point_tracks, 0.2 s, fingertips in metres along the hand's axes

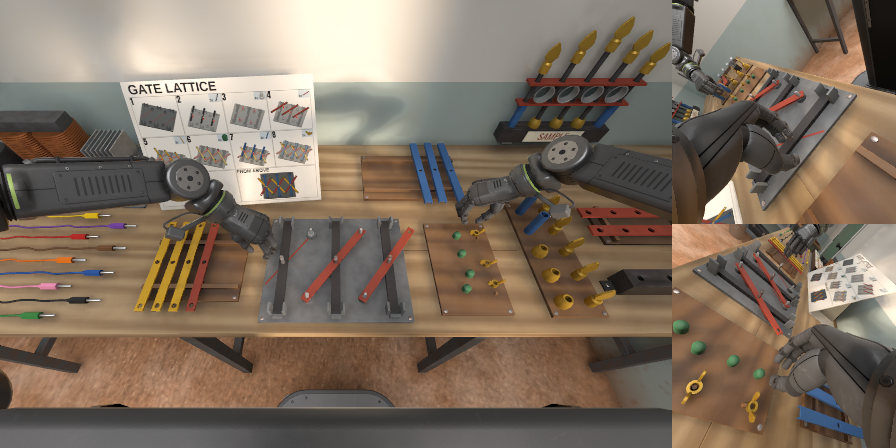R 304 -12 635, 0 57 82, -98 -15 10, 16, tips 13 25 104, 20 54 106, 5 54 105, -8 34 55, -18 33 50. L -163 57 600, 1 56 83, -97 -20 15, 23, tips 13 -21 105, 20 -57 105, 6 -57 105, -8 -34 55, -18 -32 50. Base. Head 0 55. Camera 597, 0 -57 -82
0: (496.4, 180.3, 0.537)
1: (479.7, 218.8, 0.633)
2: (462.9, 216.5, 0.637)
3 thumb: (0.013, 0.025, 0.104)
4 index: (0.020, 0.054, 0.106)
5 middle: (0.005, 0.054, 0.105)
6 ring: (-0.008, 0.034, 0.055)
7 little: (-0.018, 0.033, 0.050)
10: (241.6, 216.9, 0.501)
11: (247.9, 247.7, 0.604)
12: (267.1, 252.2, 0.597)
13 thumb: (0.013, -0.021, 0.105)
14 index: (0.020, -0.057, 0.105)
15 middle: (0.006, -0.057, 0.105)
16 ring: (-0.008, -0.034, 0.055)
17 little: (-0.018, -0.032, 0.050)
base: (0.000, 0.000, 0.000)
head: (0.000, 0.959)

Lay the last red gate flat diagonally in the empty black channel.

0: (496.2, 180.3, 0.537)
1: (479.6, 218.9, 0.633)
2: (462.9, 216.5, 0.637)
4 index: (0.020, 0.053, 0.105)
5 middle: (0.005, 0.053, 0.105)
7 little: (-0.017, 0.033, 0.049)
10: (201.2, 217.3, 0.501)
11: (213.2, 249.8, 0.601)
12: (233.3, 251.3, 0.599)
13 thumb: (0.013, -0.022, 0.105)
15 middle: (0.006, -0.056, 0.105)
17 little: (-0.018, -0.033, 0.050)
